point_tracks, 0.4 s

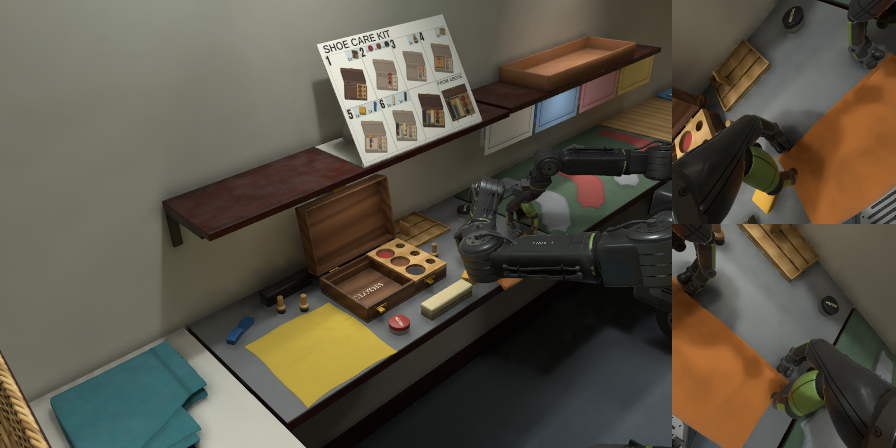R 543 22 1738, 31 92 25, -68 3 73, 30, tips 15 24 124, 24 69 125, 6 69 125, -10 41 66, -21 39 60. L 388 95 1623, 25 95 19, 47 6 -88, 30, tips 15 -24 124, 24 -70 125, 6 -69 125, -10 -41 66, -22 -39 59. Base. Camera 913, -6 -87 -48
0: (514.8, 191.7, 1.708)
1: (532.8, 230.4, 1.720)
2: (517.1, 230.9, 1.756)
3: (0.015, 0.024, 0.124)
4: (0.024, 0.069, 0.125)
5: (0.006, 0.069, 0.125)
6: (-0.010, 0.041, 0.066)
7: (-0.021, 0.039, 0.060)
10: (470.9, 215.8, 1.600)
11: (486.5, 259.6, 1.601)
12: (473.7, 257.5, 1.645)
13: (0.015, -0.024, 0.124)
14: (0.024, -0.070, 0.125)
15: (0.006, -0.069, 0.125)
16: (-0.010, -0.041, 0.066)
17: (-0.022, -0.039, 0.059)
base: (0.000, 0.000, 0.000)

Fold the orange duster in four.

0: (510.9, 189.8, 1.717)
1: (528.9, 228.4, 1.728)
2: (513.1, 228.9, 1.765)
4: (0.024, 0.070, 0.126)
5: (0.006, 0.070, 0.125)
10: (467.0, 214.3, 1.608)
11: (482.5, 257.9, 1.609)
12: (469.9, 255.9, 1.653)
16: (-0.010, -0.041, 0.065)
17: (-0.021, -0.039, 0.060)
